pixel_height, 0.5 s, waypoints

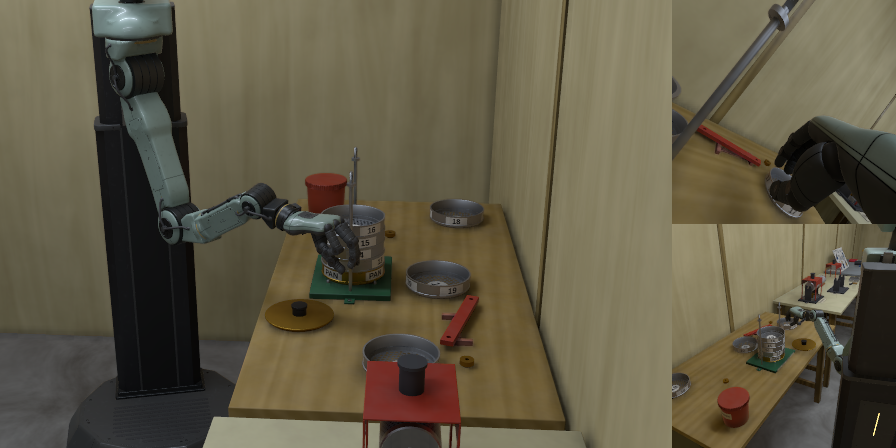R 25 836 1974, 49 82 -30, 70 -57 -43, 20, tips 20 37 149, 30 76 149, 9 76 150, -13 49 80. Base. Camera 985, 0 35 94, 100 0 0

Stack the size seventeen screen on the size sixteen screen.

R376314091499544499501t500500499i500500500m500500500r500500500 B500500500
